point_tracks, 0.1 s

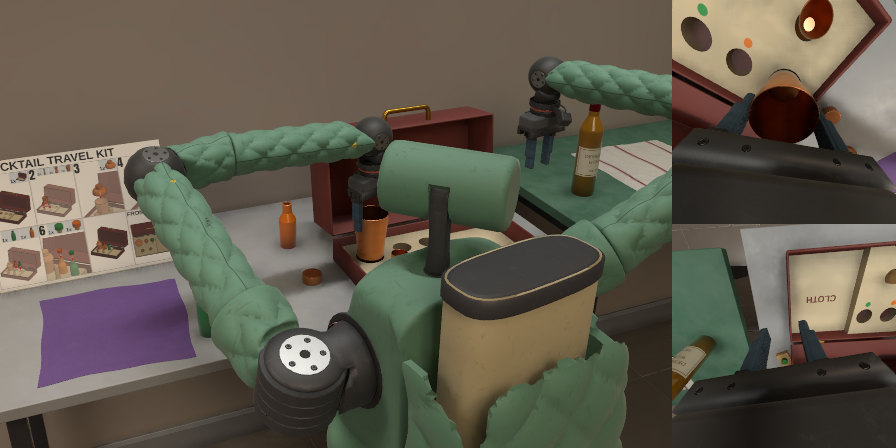R 481 -150 1890, 0 89 45, -85 24 -48, 40. L 82 -8 1849, 0 90 44, -71 31 -63, 78. Base. Camera 956, 0 -89 -45
0: (542.5, 112.0, 1.836)
1: (545.5, 157.5, 1.904)
2: (527.2, 162.6, 1.875)
10: (371.1, 171.9, 1.796)
11: (355.7, 226.0, 1.819)
12: (384.3, 213.0, 1.880)
base: (0.000, 0.000, 0.000)

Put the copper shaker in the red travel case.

0: (542.7, 111.9, 1.836)
1: (545.7, 157.5, 1.904)
2: (527.3, 162.6, 1.875)
10: (371.6, 174.3, 1.798)
11: (357.3, 227.5, 1.824)
12: (383.0, 215.8, 1.880)
